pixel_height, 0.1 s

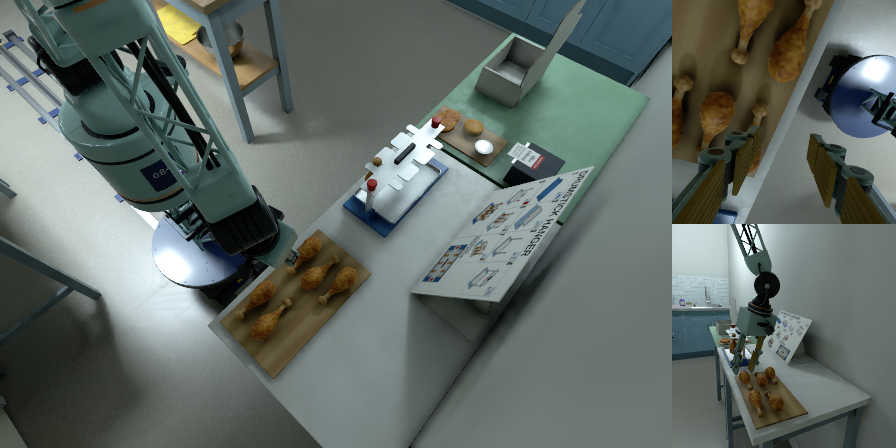R -149 830 368, -1 96 27, -88 -14 45, 59. Base. Camera 956, 0 88 47, 100 1 0

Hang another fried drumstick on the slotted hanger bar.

R267260124507513488500 B500500500
